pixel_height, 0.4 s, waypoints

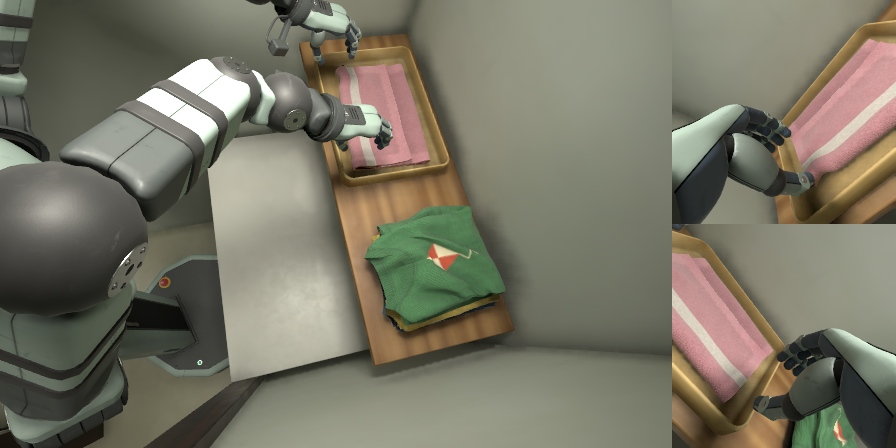R 92 487 321, 21 98 6, 93 -22 30, 46, tips 13 10 104, 18 68 105, 4 69 105, -10 69 102. L 49 489 512, 21 98 6, -95 22 -22, 46, tips 12 -10 105, 18 -69 105, 4 -69 105, -11 -69 102. Base. Camera 965, 9 94 32, 99 -10 0

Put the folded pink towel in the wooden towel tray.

R359140485501500498499t500500500i500500500m500501500r500499500 L334053484500499498499t500500500i500500500m500500500r500500500 B500500500
